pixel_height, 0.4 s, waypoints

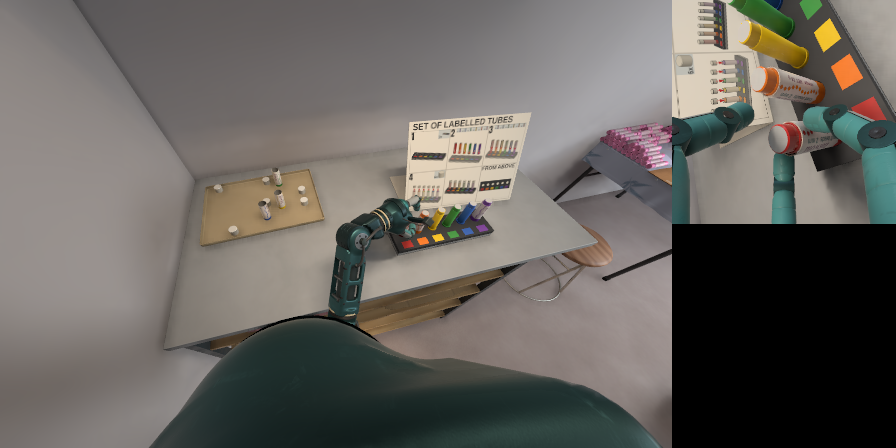R 217 529 415, 61 65 46, -51 76 -39, 42, tips 0 -35 152, 23 13 153, -23 13 154. Base. Head -18 53. Camera 641, 0 80 59, 100 0 0

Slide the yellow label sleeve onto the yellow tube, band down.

R359223127498479503504t500503500i504503499m496503499
